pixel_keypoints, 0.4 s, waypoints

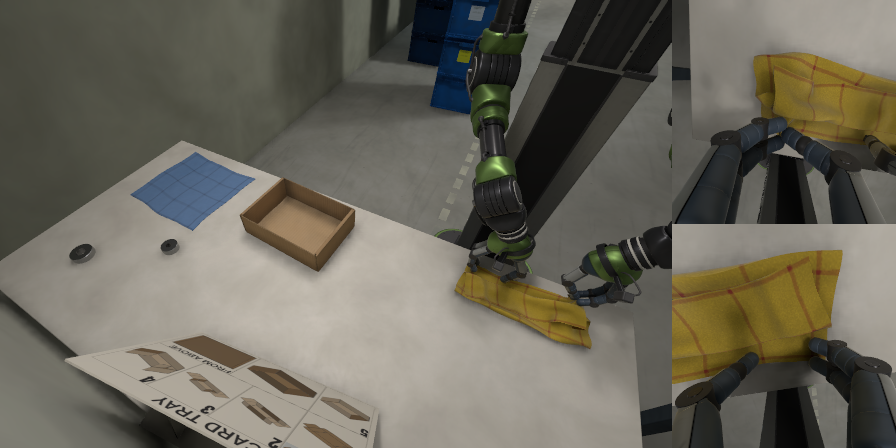R 388 118 775, 0 63 77, -83 -42 35, 54, tips 0 -36 146, 12 35 147, -12 35 147. L 536 160 680, 0 69 72, -92 -28 26, 0, tips 0 6 142, 12 -5 144, -12 -6 145. Base. Camera 693, -2 -66 -76

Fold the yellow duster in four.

R671530511667582508634559511t500498500i500502500m500502500 L775557500733603501747609499t500494497i500504498m500505498 B500500500
